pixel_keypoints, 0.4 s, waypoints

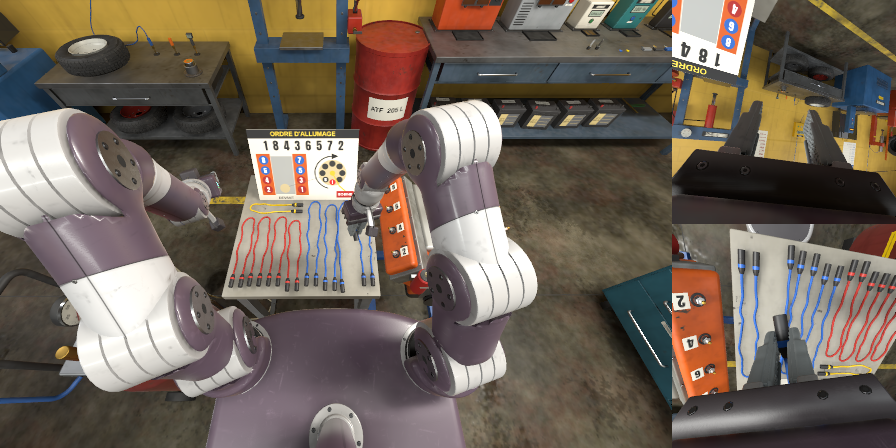R 56 16 754, -13 55 83, -94 20 -28, 14. L -355 -115 672, -32 -37 87, -93 32 -21, 50. Base. Head 0 57. Camera 1742, 0 -54 -84

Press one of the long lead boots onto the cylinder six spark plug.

R531434374520465406514468410 L359451499353440499380429499 B500500500
